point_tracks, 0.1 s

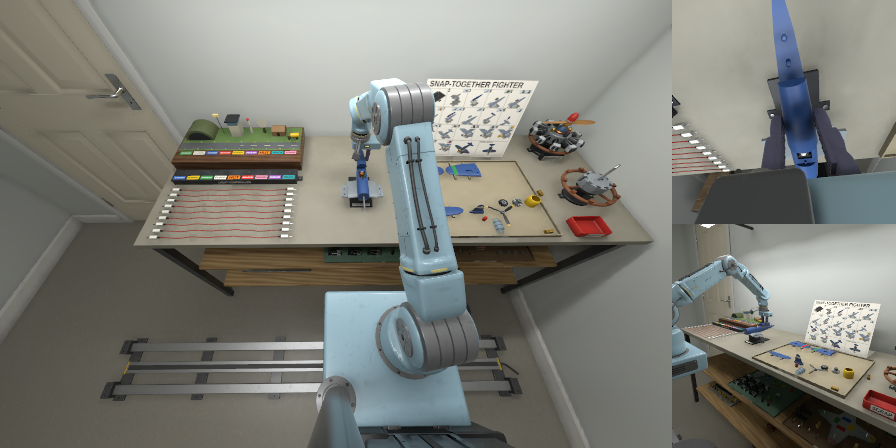R 84 -258 869, -1 53 85, 100 -1 2, 30. Base. Camera 722, 0 -53 -85
0: (360.1, 129.2, 0.767)
1: (350.3, 156.6, 0.868)
2: (363.1, 156.6, 0.869)
base: (0.000, 0.000, 0.000)

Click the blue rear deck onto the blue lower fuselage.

0: (360.0, 130.2, 0.771)
1: (354.1, 157.4, 0.872)
2: (359.2, 157.4, 0.872)
